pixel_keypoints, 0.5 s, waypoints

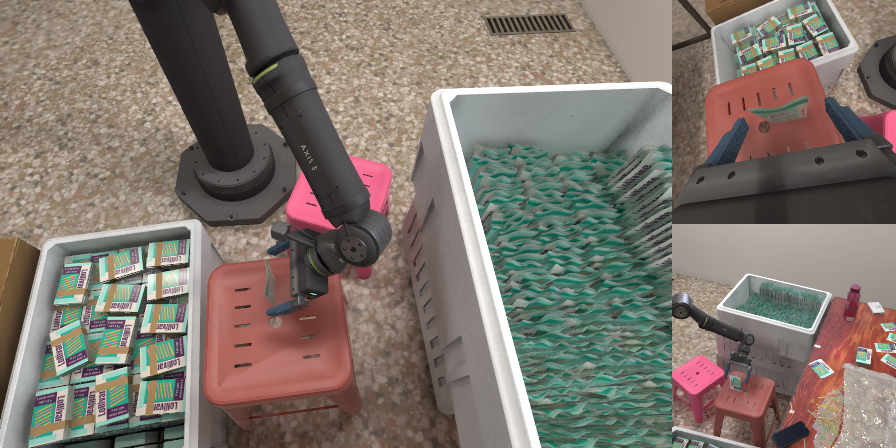R -115 105 693, -71 38 60, -7 -88 47, 110. Camera 1193, 0 -47 -88

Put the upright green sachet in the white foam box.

R473551477430631488443537502
